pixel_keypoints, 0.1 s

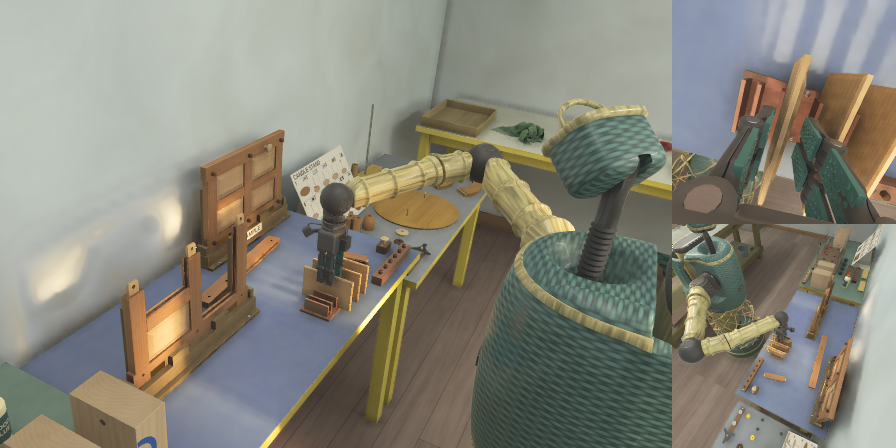R -19 141 1669, -9 89 44, 46 -36 81, 31. Base. Camera 995, 8 -88 -46

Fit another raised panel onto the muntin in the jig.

R496522503488585503496573503 B500500500
